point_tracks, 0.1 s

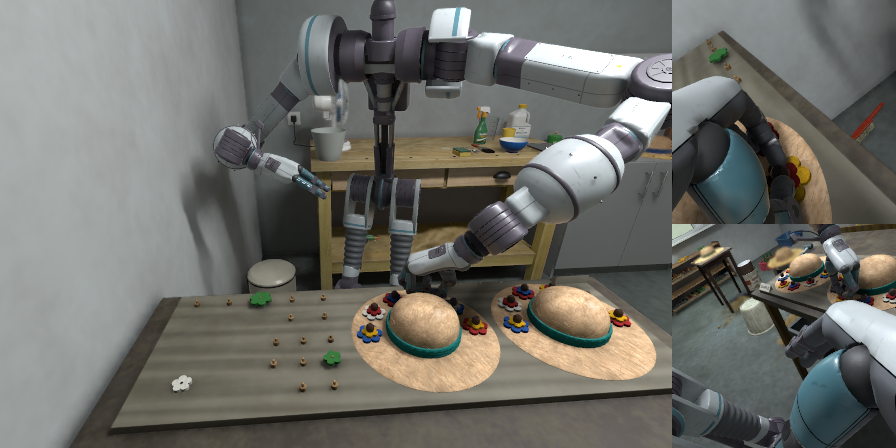R -82 -125 1099, 58 34 74, 65 35 -67, 119, tips 21 -14 152, 30 130 154, 6 130 155. L 208 174 846, 0 85 53, 98 9 -15, 3, tips 25 -40 132, 27 -72 135, 9 -56 79. Base. Camera 541, -1 -91 -41
0: (282.0, 165.3, 1.010)
1: (295.9, 177.1, 1.146)
2: (322.6, 189.3, 1.052)
3: (0.021, -0.014, 0.152)
4: (0.030, 0.130, 0.154)
5: (0.006, 0.130, 0.155)
10: (428.2, 255.6, 0.782)
11: (426.1, 295.9, 0.844)
12: (416.3, 294.7, 0.848)
13: (0.025, -0.040, 0.132)
14: (0.027, -0.072, 0.135)
15: (0.009, -0.056, 0.079)
base: (0.000, 0.000, 0.000)

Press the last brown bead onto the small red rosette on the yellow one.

0: (281.9, 165.0, 1.009)
1: (295.8, 176.9, 1.144)
2: (322.5, 189.1, 1.051)
10: (428.6, 254.1, 0.780)
11: (425.6, 294.4, 0.843)
12: (417.1, 293.3, 0.846)
13: (0.026, -0.055, 0.127)
14: (0.029, -0.058, 0.128)
